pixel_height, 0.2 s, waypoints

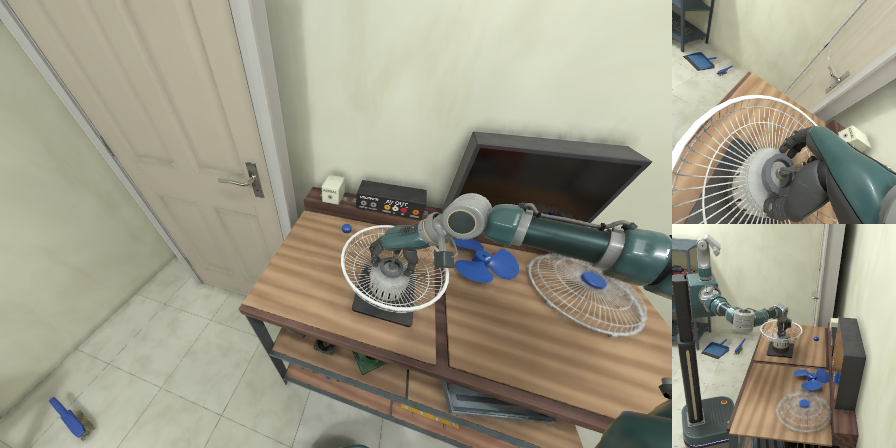R 140 459 350, 1 100 1, -89 0 45, 64, tips 15 7 125, 24 87 126, 6 86 125, -10 40 66, -21 39 60. Base. Camera 597, 0 67 74, 100 0 0

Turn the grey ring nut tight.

R391265138500460500501t500500500i500500500m500500500r500500499l500500500 B500500500
